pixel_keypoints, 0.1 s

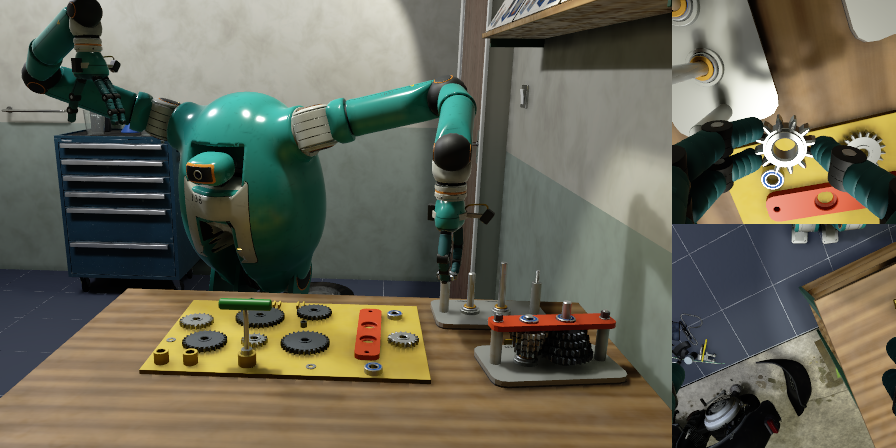R -563 -249 1406, -1 97 24, 90 11 -43, 126, tips 0 -75 146, 12 74 147, -12 74 147. L 220 92 1189, 1 97 26, -36 25 -90, 31, tips 0 26 145, 12 -21 146, -12 -22 146. Base. Camera 507, 1 -97 -24

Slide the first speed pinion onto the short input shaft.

R255260500 L620463534616552540619544528t500491498i500506498m500507498 B500500500
